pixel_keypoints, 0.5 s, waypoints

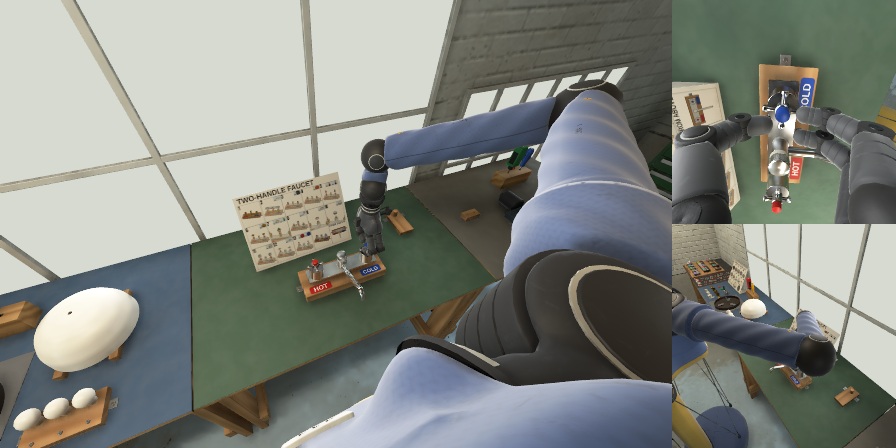R 108 78 935, 0 70 72, 38 66 -65, 25, tips 0 -25 159, 15 23 160, -15 23 160. Base. Camera 863, 0 -70 -71

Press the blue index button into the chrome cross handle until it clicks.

R532493493526520497532536489t500497500i500503500m500503500 B500500500
